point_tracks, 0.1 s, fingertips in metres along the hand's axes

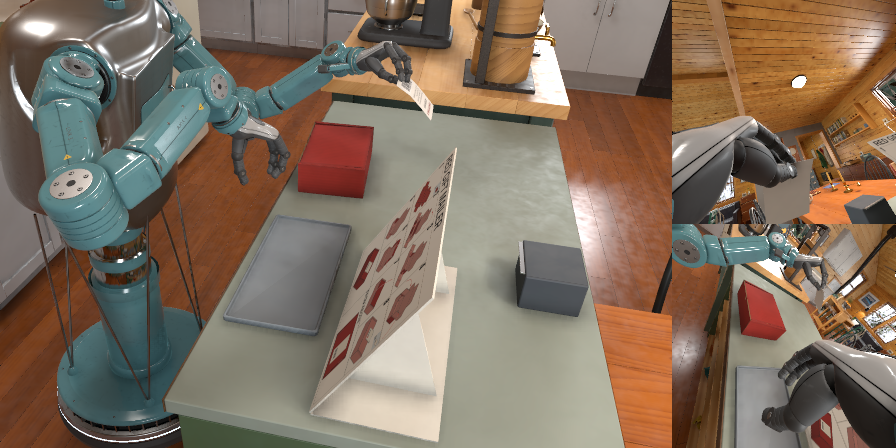R -147 -96 1148, -4 83 55, 80 -31 52, 46, tips 15 16 124, 21 77 125, 4 77 125. L 144 -323 1345, 48 77 -41, -52 63 58, 0, tips 16 -42 124, 22 -53 125, 4 -53 125. Base. Camera 739, 4 -83 -56
0: (255.3, 113.8, 1.081)
1: (242.4, 177.2, 1.131)
2: (272.2, 168.0, 1.165)
3 thumb: (0.015, 0.016, 0.124)
4 index: (0.021, 0.077, 0.125)
5 middle: (0.004, 0.077, 0.125)
10: (371.9, 43.2, 1.394)
11: (396.7, 81.7, 1.351)
12: (401.9, 74.8, 1.339)
13 thumb: (0.016, -0.042, 0.124)
14 index: (0.022, -0.053, 0.125)
15 middle: (0.004, -0.053, 0.125)
base: (0.000, 0.000, 0.000)

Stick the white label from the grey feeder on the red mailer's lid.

0: (255.2, 113.7, 1.081)
1: (242.4, 177.1, 1.131)
2: (272.2, 168.0, 1.165)
3 thumb: (0.015, 0.017, 0.124)
10: (374.7, 45.4, 1.381)
11: (399.4, 84.5, 1.338)
12: (404.7, 77.6, 1.326)
13 thumb: (0.016, -0.054, 0.120)
14 index: (0.021, -0.044, 0.121)
15 middle: (0.004, -0.049, 0.123)
base: (-0.004, 0.009, 0.009)
